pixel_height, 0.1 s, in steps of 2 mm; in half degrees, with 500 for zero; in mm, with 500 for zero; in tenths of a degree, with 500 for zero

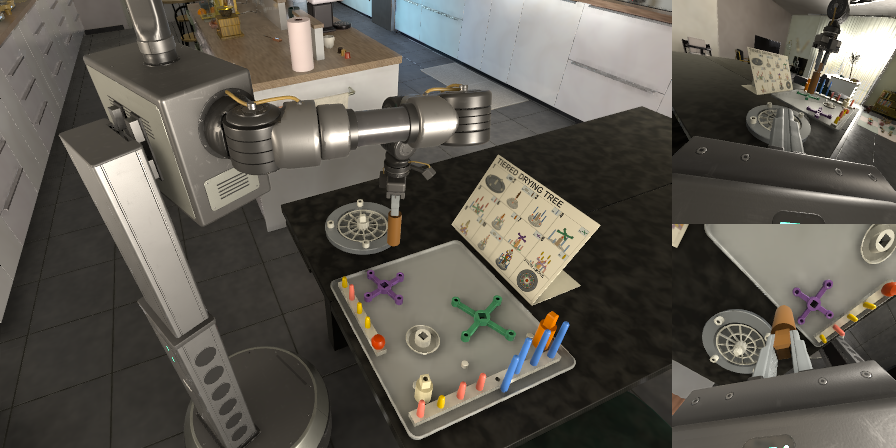R 129 715 922, 0 100 -1, -15 -1 -99, 18. L -186 765 1268, 88 0 -47, -47 0 -88, 0. Base. Camera 1753, -3 64 77, 100 5 0

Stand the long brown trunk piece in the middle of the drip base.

R384196519501494500482 L293163494500500500501 B500500500
